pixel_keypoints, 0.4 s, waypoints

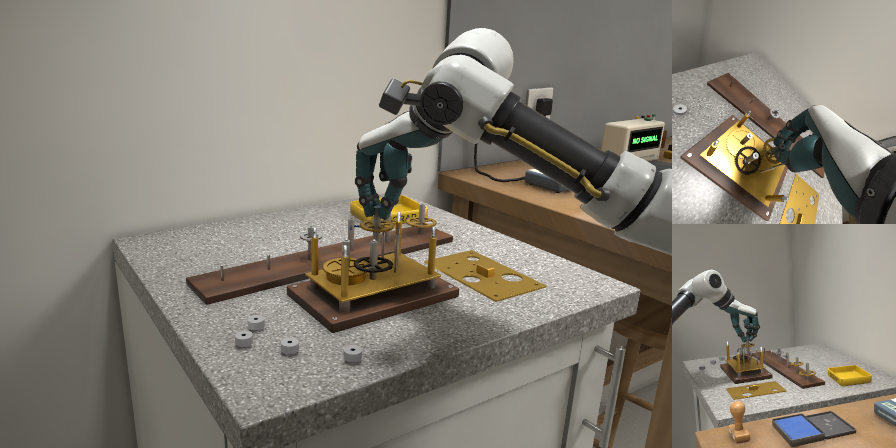R 57 -22 788, -7 92 39, -65 -34 68, 1, tips 15 38 124, 24 54 126, 6 55 125, -10 41 60, -22 41 54. Base. Camera 1227, 0 -95 -32

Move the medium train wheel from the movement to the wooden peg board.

R519287499516427501507421497t501504499i499497499m500499500r500500499l501500499 B500500500
